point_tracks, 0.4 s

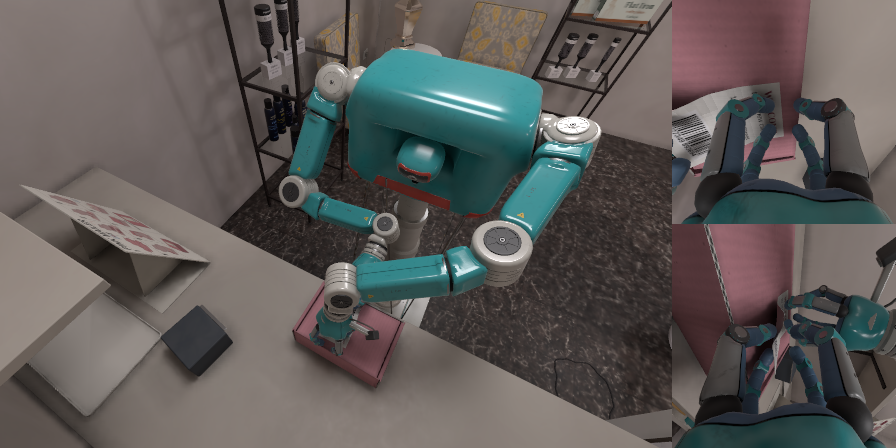R 39 196 780, -45 86 -23, -73 -51 -46, 25, tips 0 -20 123, 18 0 124, 0 18 123, -24 0 124. L -11 276 738, -11 73 67, 29 67 -68, 32, tips 0 23 123, 23 0 123, 0 -22 123, -23 0 123. Base. Camera 1696, 1 -62 -79
0: (370.7, 258.5, 0.808)
1: (356.8, 304.1, 0.791)
2: (344.2, 297.2, 0.770)
3: (0.000, -0.020, 0.123)
4: (0.018, 0.000, 0.124)
5: (0.000, 0.018, 0.123)
6: (-0.024, 0.000, 0.124)
10: (335.8, 311.2, 0.657)
11: (333.4, 348.7, 0.720)
12: (327.2, 328.4, 0.756)
13: (0.000, 0.023, 0.123)
14: (0.023, 0.000, 0.123)
15: (0.000, -0.022, 0.123)
16: (-0.023, 0.000, 0.123)
base: (0.000, 0.000, 0.000)

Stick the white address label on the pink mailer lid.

0: (373.3, 253.7, 0.817)
1: (356.4, 296.9, 0.795)
2: (350.4, 293.5, 0.785)
3: (0.000, -0.012, 0.118)
4: (0.000, 0.000, 0.114)
5: (0.000, 0.002, 0.115)
6: (-0.005, 0.000, 0.115)
10: (336.3, 312.5, 0.662)
11: (334.3, 351.2, 0.722)
12: (327.5, 328.6, 0.762)
14: (0.029, 0.000, 0.126)
15: (0.000, -0.028, 0.125)
